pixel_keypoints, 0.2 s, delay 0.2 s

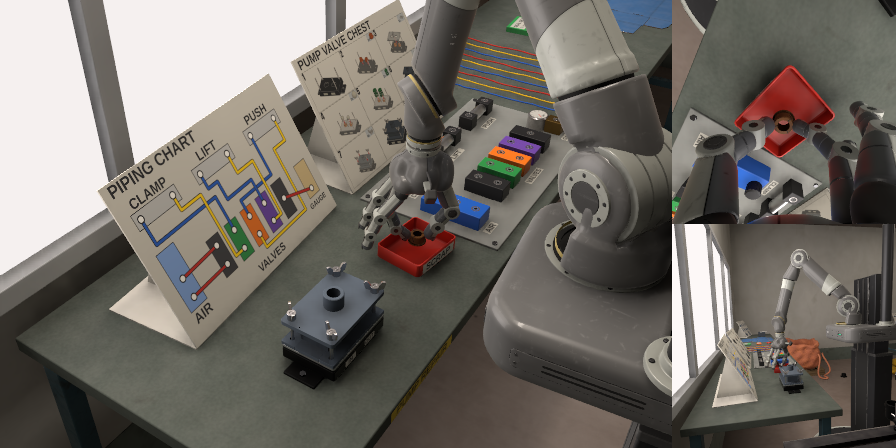R 151 11 1384, 1 80 60, -100 2 -1, 23, tips 0 -25 175, 30 94 176, 0 21 178, -30 98 175. Camera 1671, 0 -80 -60

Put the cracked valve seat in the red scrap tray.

R583443508586521508571521508t500505498i500500500m500492497r500500500
